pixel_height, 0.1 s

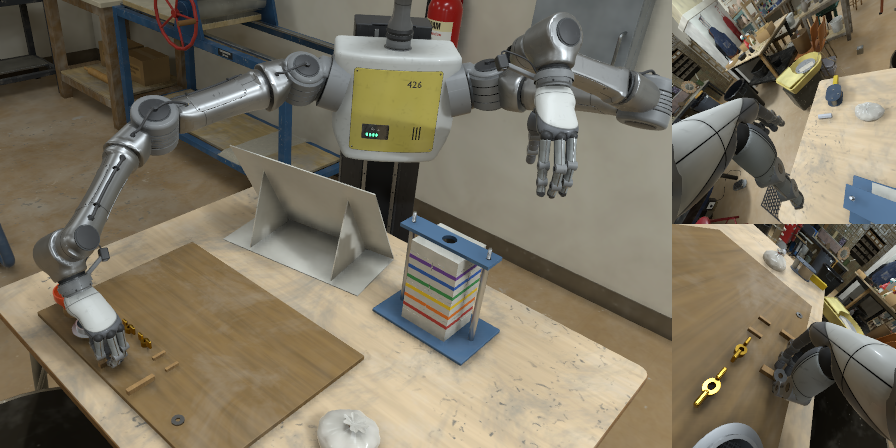R -404 920 952, 0 100 0, 74 0 -68, 17, tips 16 32 134, 26 66 136, 7 64 135, -11 44 67. L 381 489 999, 0 100 0, -2 0 100, 104, tips 9 10 133, 25 -112 135, 6 -113 135, -11 -113 131. Base. Camera 953, 3 52 85, 100 -6 0

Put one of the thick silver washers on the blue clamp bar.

R110353032500500500485t501507498i499496499m500497499r500500497 L535172463 B500500500
